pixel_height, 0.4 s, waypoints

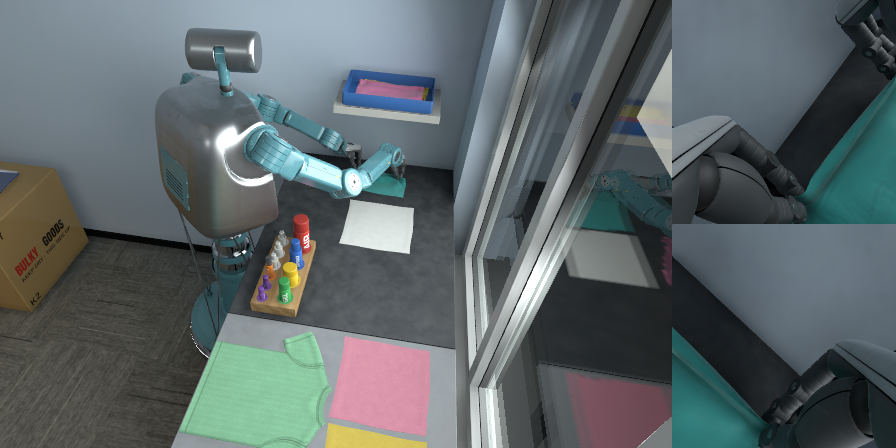R 280 1161 1559, 19 98 5, 38 -12 92, 0, tips 16 37 125, 22 50 125, 3 46 124. L 108 1161 1616, 18 98 0, -61 11 -78, 0, tips 14 -40 125, 22 -52 126, 5 -51 126. Base. Camera 1193, 1 68 73, 100 -2 0

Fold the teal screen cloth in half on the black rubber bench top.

R399173023499500501500t502530486i496480490m502493496 L357165021499501501500t504469485i497521490m500510494 B500500500
